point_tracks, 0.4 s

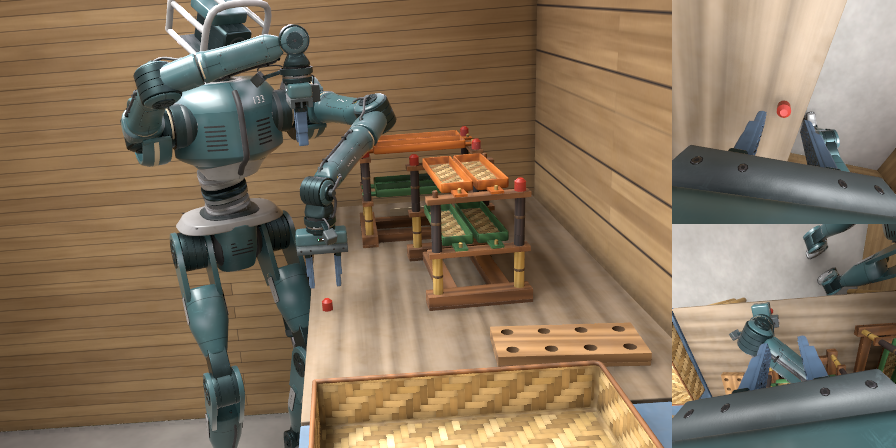R -73 -187 1517, 7 95 31, -15 -30 94, 37. L -24 127 1554, 8 95 32, -100 8 0, 48. Base. Camera 1478, -8 -95 -31
0: (296.5, 81.5, 1.480)
1: (302.8, 139.5, 1.490)
2: (300.0, 134.8, 1.544)
10: (319.9, 229.3, 1.516)
11: (309.2, 281.2, 1.554)
12: (339.5, 278.7, 1.555)
base: (0.000, 0.000, 0.000)

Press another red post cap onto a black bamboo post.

0: (296.7, 81.6, 1.480)
1: (302.9, 139.7, 1.490)
2: (300.1, 134.9, 1.544)
10: (320.8, 236.5, 1.522)
11: (310.1, 288.1, 1.560)
12: (340.2, 285.6, 1.560)
